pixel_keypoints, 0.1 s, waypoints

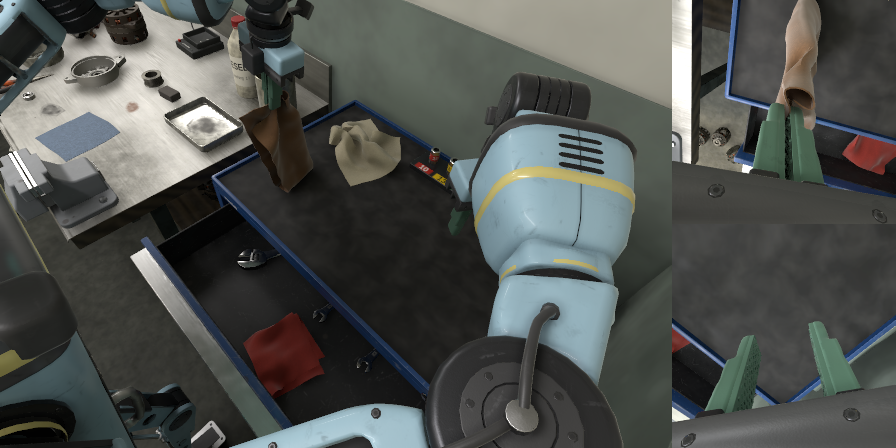R 200 0 568, -4 55 83, 98 -12 13, 40. L -114 -222 687, -12 53 84, 66 67 -33, 2. Base. Camera 761, 1 -63 -78

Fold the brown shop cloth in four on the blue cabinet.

R665418502 L454278525457367521451359519 B500500500
